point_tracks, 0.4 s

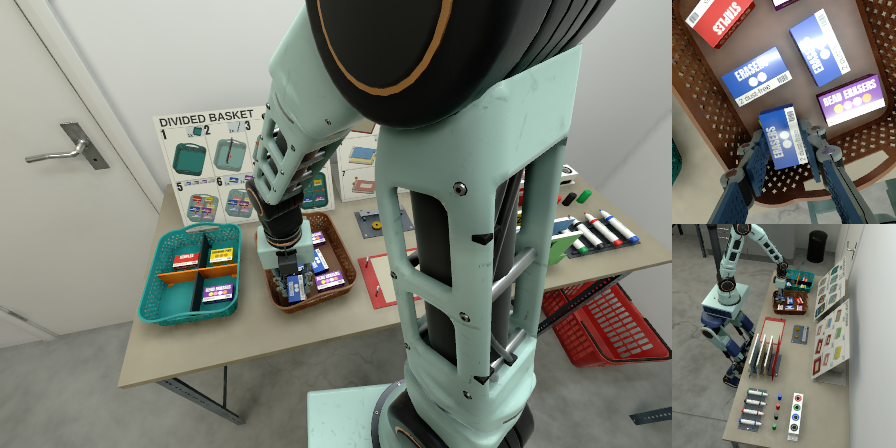R -91 138 640, 0 66 75, 98 -14 12, 35. Base. Camera 615, 0 -66 -75
0: (287.6, 253.6, 0.550)
1: (281.9, 287.0, 0.637)
2: (306.7, 282.9, 0.644)
base: (0.000, 0.000, 0.000)

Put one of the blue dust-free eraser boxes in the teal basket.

0: (280.0, 239.2, 0.517)
1: (275.6, 276.0, 0.604)
2: (301.0, 272.9, 0.609)
